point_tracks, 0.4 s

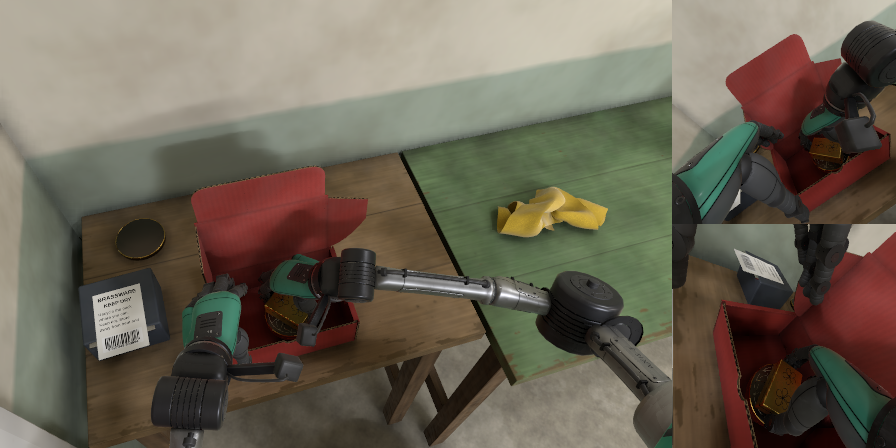R -78 145 882, -5 56 83, -86 -44 25, 70, tips 15 5 124, 23 90 125, 6 90 125, -10 43 56, -22 41 51. L -136 149 742, 9 33 94, 18 92 -34, 96, tips 15 12 123, 21 -105 124, 4 -106 125, -13 -107 122, -28 -104 102. Base. Camera 851, 4 -57 -82
0: (287.9, 273.4, 0.783)
1: (312.0, 319.2, 0.871)
2: (268.3, 294.2, 0.893)
3: (0.015, 0.005, 0.124)
4: (0.023, 0.090, 0.125)
5: (0.006, 0.090, 0.125)
6: (-0.010, 0.043, 0.056)
7: (-0.022, 0.041, 0.051)
10: (216.5, 311.5, 0.630)
11: (246.3, 365.9, 0.723)
12: (237.1, 287.0, 0.762)
13: (0.015, 0.012, 0.123)
14: (0.021, -0.105, 0.124)
15: (0.004, -0.106, 0.125)
16: (-0.013, -0.107, 0.122)
17: (-0.028, -0.104, 0.102)
base: (0.000, 0.000, 0.000)

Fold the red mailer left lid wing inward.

0: (287.1, 273.2, 0.782)
1: (313.3, 320.0, 0.868)
2: (267.5, 294.2, 0.893)
3: (0.015, 0.003, 0.124)
4: (0.023, 0.092, 0.125)
5: (0.006, 0.091, 0.125)
6: (-0.010, 0.042, 0.056)
7: (-0.021, 0.041, 0.051)
10: (216.6, 334.1, 0.612)
11: (249.8, 358.4, 0.729)
12: (232.7, 278.9, 0.734)
14: (0.021, -0.106, 0.124)
